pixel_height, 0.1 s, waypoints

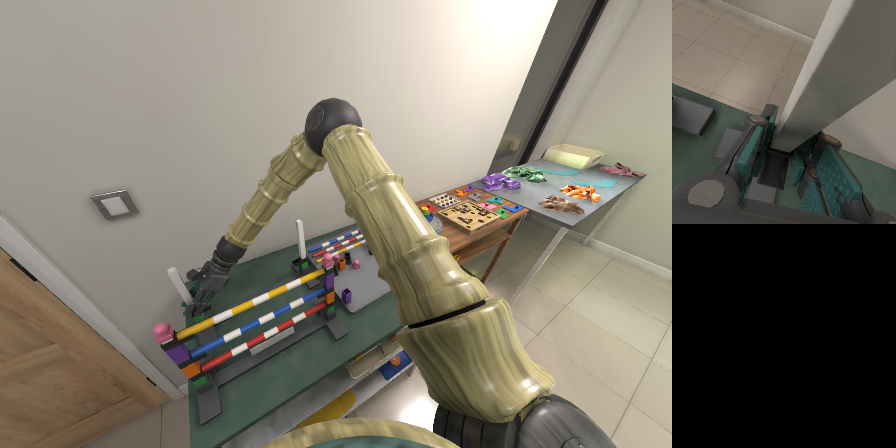R -455 625 436, -56 71 -41, -59 0 80, 26. Base. Camera 744, 0 57 82, 100 0 0

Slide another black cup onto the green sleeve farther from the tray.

R193305120500500501513 B500500500
